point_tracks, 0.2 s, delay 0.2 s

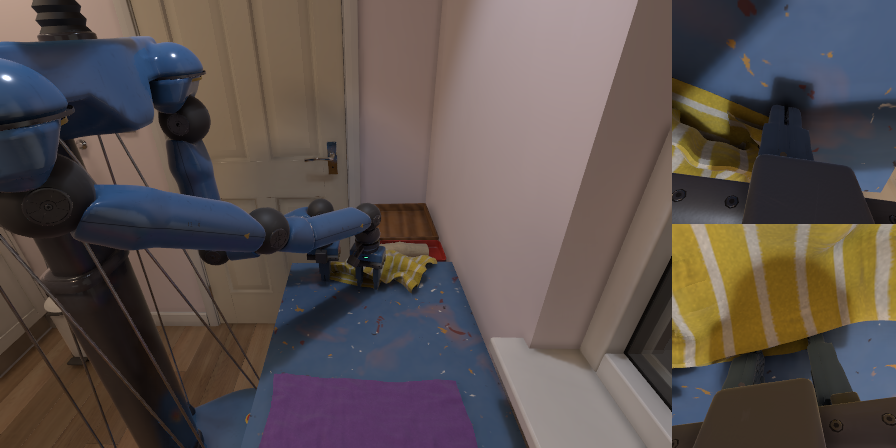R 97 175 1057, 6 87 48, 94 12 -33, 40. L -32 161 1094, 5 87 48, -99 -3 15, 2. Base. Camera 1504, -5 -87 -48
0: (366.6, 247.7, 0.999)
1: (357.7, 279.6, 1.067)
2: (377.0, 283.0, 1.047)
10: (322.1, 242.1, 1.036)
11: (321.2, 274.6, 1.095)
12: (328.1, 274.9, 1.092)
base: (0.000, 0.000, 0.000)

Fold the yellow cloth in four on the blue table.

0: (366.7, 248.3, 1.001)
1: (358.5, 280.2, 1.067)
2: (375.8, 283.4, 1.050)
10: (322.4, 242.1, 1.036)
11: (321.4, 274.6, 1.096)
12: (328.6, 274.9, 1.092)
